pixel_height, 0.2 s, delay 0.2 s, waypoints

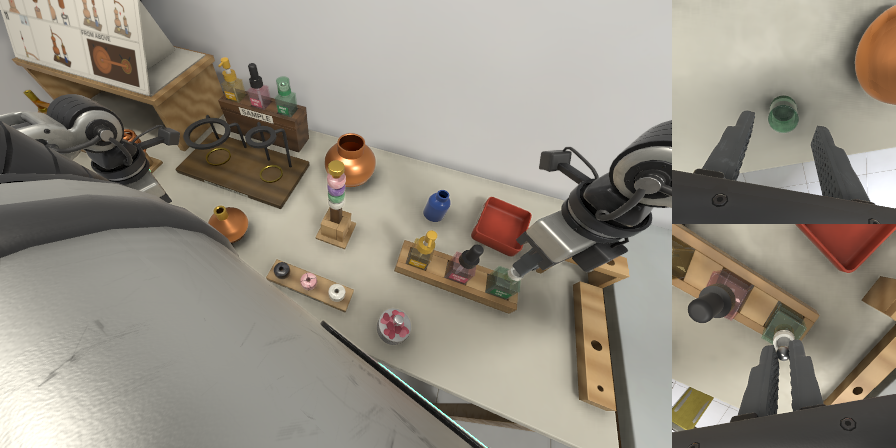R 290 381 175, 0 100 0, 92 0 38, 11. L -330 444 310, 0 100 0, 67 0 -74, 51. Base. Head 37 57. Camera 501, 0 84 54, 100 0 0

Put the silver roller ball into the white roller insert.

R523266110500500500497 L166213058500500500500 B500500500 E496500
